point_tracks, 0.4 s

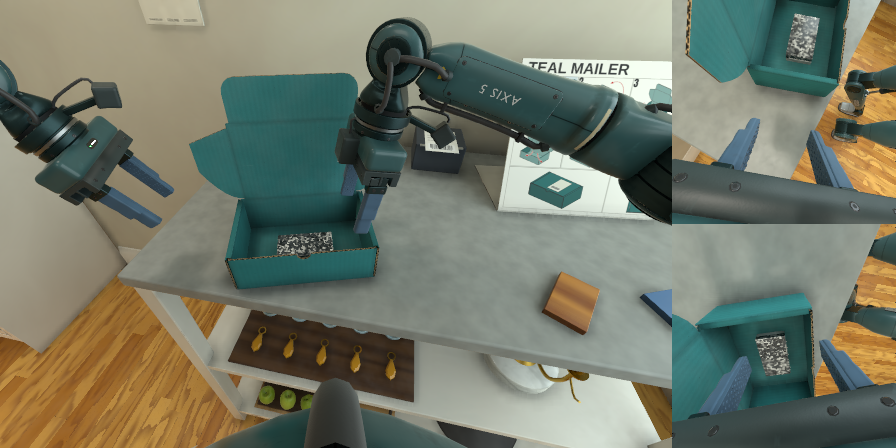R 29 -28 446, -19 75 64, 19 67 -72, 80. L -269 -31 440, 48 55 68, 10 74 -67, 56. Base. Head 0 42. Camera 406, 0 -74 -67
0: (375.7, 129.8, 0.370)
1: (346.4, 185.5, 0.483)
2: (362.2, 226.5, 0.410)
10: (67.6, 143.7, 0.358)
11: (147.7, 220.7, 0.414)
12: (163.2, 185.9, 0.465)
base: (0.000, 0.000, 0.000)
head: (-0.002, 0.733)

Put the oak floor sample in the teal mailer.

0: (462.4, 134.6, 0.358)
1: (408.5, 194.2, 0.465)
2: (449.0, 235.0, 0.396)
10: (67.6, 143.7, 0.358)
11: (147.6, 220.8, 0.414)
12: (163.1, 185.9, 0.465)
head: (-0.004, 0.732)
